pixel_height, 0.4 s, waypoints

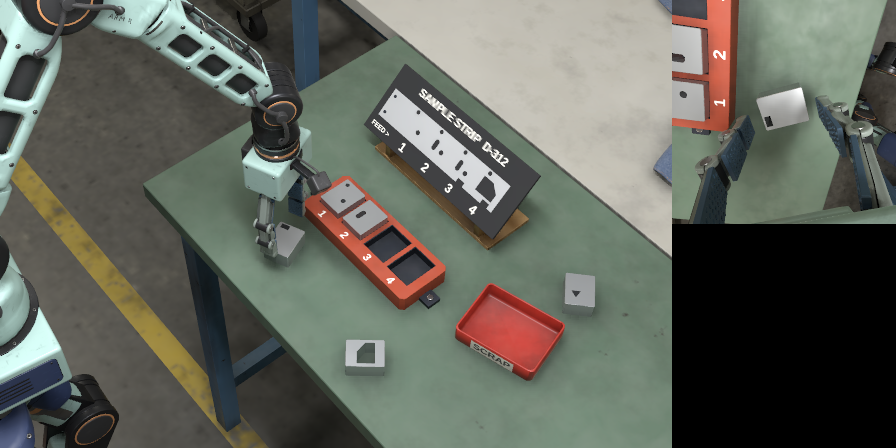R -88 1344 1017, 0 100 0, -47 0 -88, 74. Camera 1411, 0 80 60, 100 1 0

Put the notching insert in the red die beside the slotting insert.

R283234039501500500500
